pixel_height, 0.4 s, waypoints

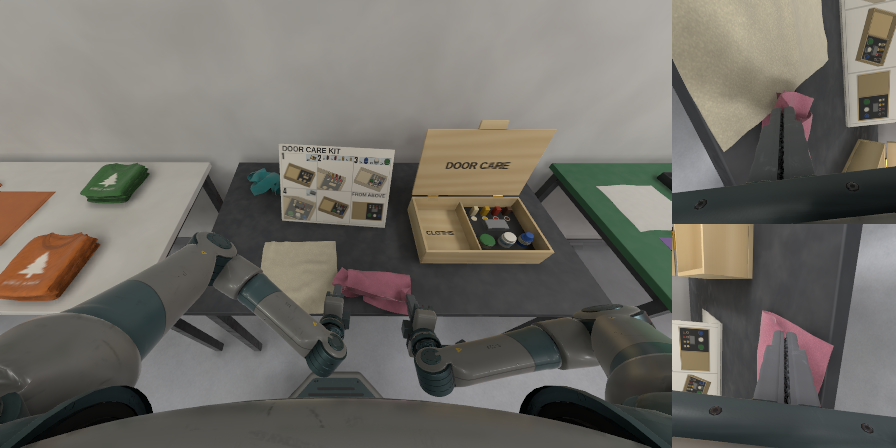R 231 735 272, 10 59 80, -8 81 -58, 2. L 6 732 304, 11 59 80, 8 -81 59, 2. Base. Head 0 52. Camera 771, 0 79 61, 100 0 0

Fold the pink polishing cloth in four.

R409301030501500500503 L337291034501500500499 B500500500 E501500
